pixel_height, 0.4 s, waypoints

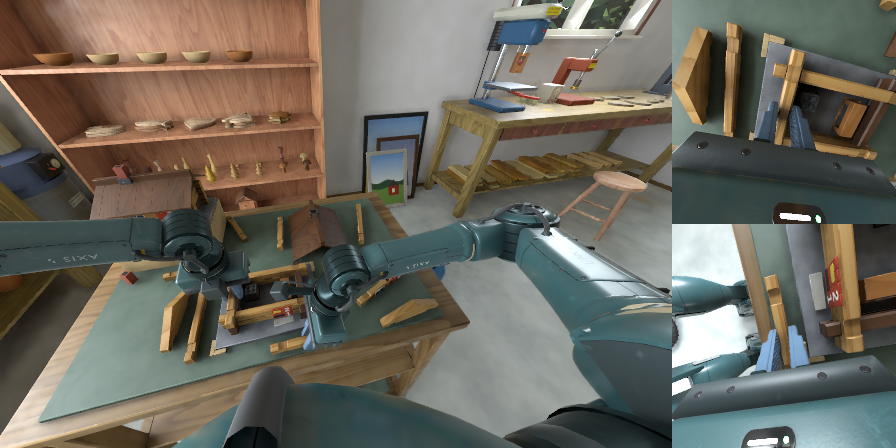R -55 469 199, -33 94 -9, -25 0 97, 14. L -226 430 276, -4 99 16, 97 0 25, 18. Base. Camera 500, 0 64 76, 100 0 0

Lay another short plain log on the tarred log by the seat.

R304313087500452499495 L222280110503474502500 B500500500
